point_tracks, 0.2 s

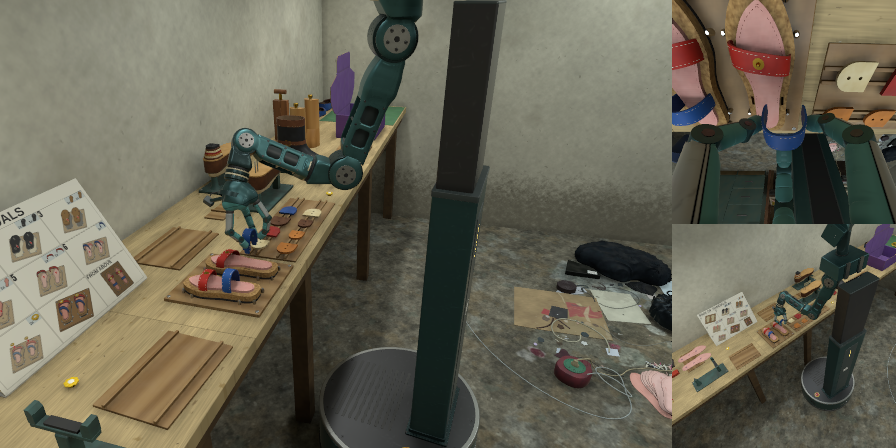R -211 33 1224, 29 89 36, 67 -45 59, 40, tips 0 -34 152, 30 17 152, -14 8 147. Base. Camera 1465, 0 -90 -44
0: (237.5, 193.8, 1.181)
1: (245.1, 241.1, 1.207)
2: (262.9, 230.3, 1.242)
3: (0.000, -0.034, 0.152)
4: (0.030, 0.017, 0.152)
5: (-0.014, 0.008, 0.147)
base: (0.000, 0.000, 0.000)

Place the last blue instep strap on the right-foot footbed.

0: (238.0, 202.1, 1.165)
1: (247.4, 248.6, 1.195)
2: (261.4, 240.2, 1.221)
3: (0.000, -0.021, 0.148)
4: (0.014, 0.008, 0.146)
